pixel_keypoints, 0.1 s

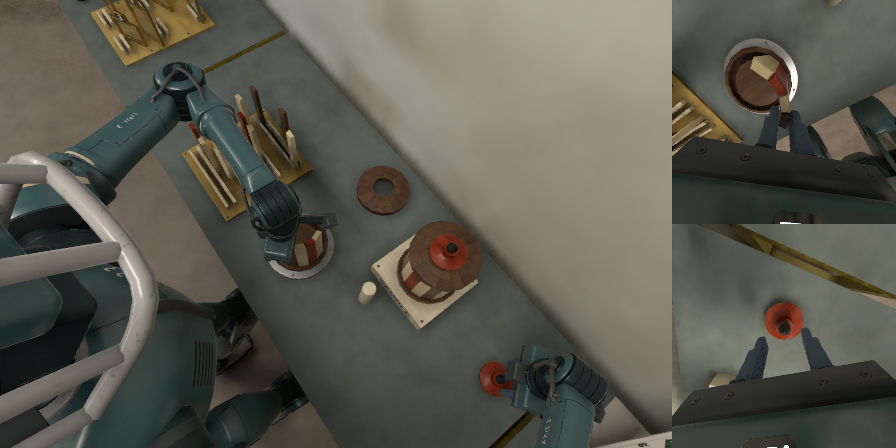R 352 313 741, -2 38 93, -36 86 -36, 47. L -99 49 762, -2 38 93, -16 91 -37, 16. Base. Camera 871, 2 -38 -93

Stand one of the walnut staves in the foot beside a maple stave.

R704731500 L445502500449549497455518503
